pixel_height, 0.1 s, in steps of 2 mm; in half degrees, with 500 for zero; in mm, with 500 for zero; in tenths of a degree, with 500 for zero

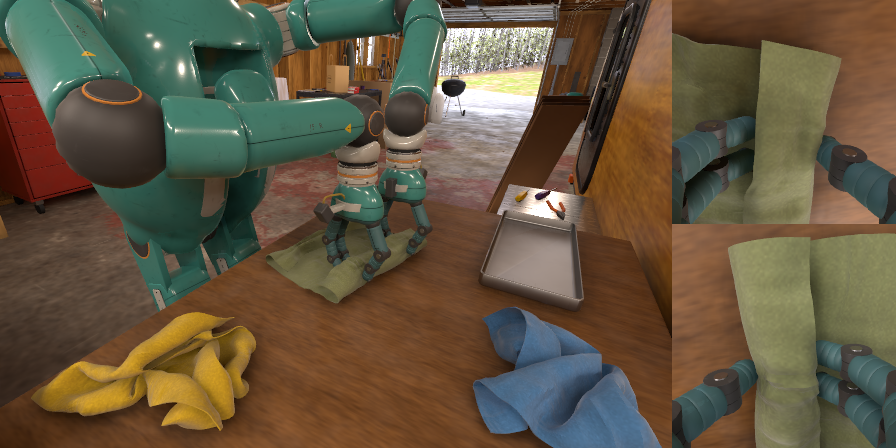R 43 310 516, 4 100 -3, -74 4 67, 32, tips 0 -25 146, 12 24 147, -12 24 147. L 129 310 610, 5 100 -3, 74 -6 -67, 34, tips 0 27 146, 12 -24 147, -12 -25 147. Base. Camera 1138, 1 41 91, 100 -3 0

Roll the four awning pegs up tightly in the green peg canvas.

R355265415495500493501t500500500i500500499m500500499 L398241415495500493499t500499500i500500500m500500500
